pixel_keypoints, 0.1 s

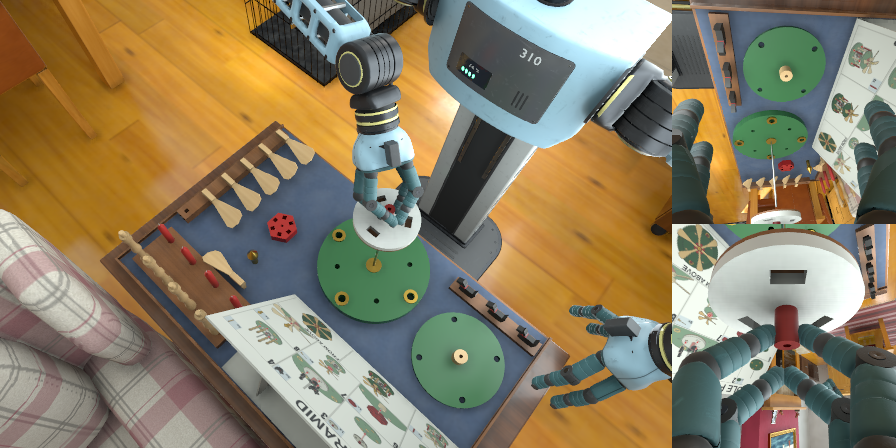R 85 -16 683, 19 88 43, 95 -28 15, 11, tips 19 -11 130, 19 16 130, -19 5 130, -19 -5 130. L 327 182 625, -36 29 89, -62 63 -46, 112, tips 19 66 131, 19 -66 131, -19 -66 131, -19 66 131. Base. Camera 884, 3 -44 -90

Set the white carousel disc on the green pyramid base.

R543376509548491509559486506t500514494i500477489m500479488r500521488 L815685500 B500500500
